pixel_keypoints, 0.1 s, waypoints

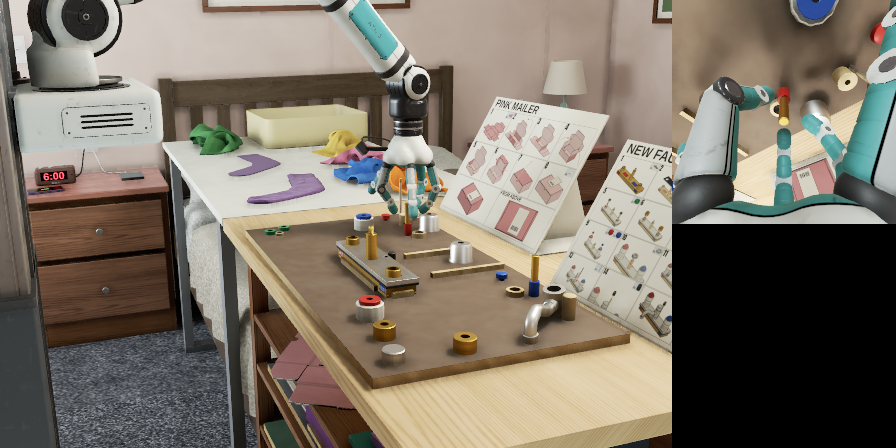R 149 -37 1589, 2 97 26, 95 -10 29, 44, tips 0 -30 146, 113 -37 129, 18 24 147, -18 25 146, -112 -36 129. Base. Camera 457, -2 -97 -26

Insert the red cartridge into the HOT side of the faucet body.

R570388501557475501582472500t500502500i500499500m499499500r501499500l499500500 B500500500
